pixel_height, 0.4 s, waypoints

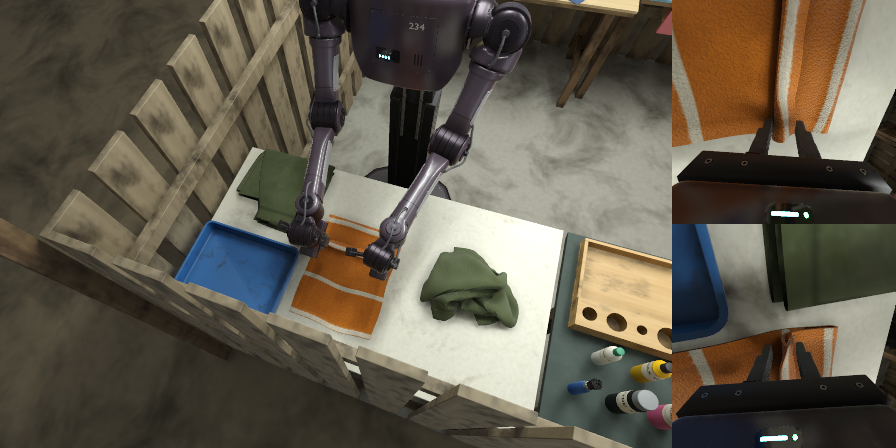R -156 1176 540, 12 94 32, 34 -34 88, 33. L 43 1175 463, 12 94 32, 34 -34 88, 32. Base. Camera 1211, -8 89 45, 100 9 0

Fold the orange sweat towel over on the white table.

R312246097463500514511 L380268097463500515512
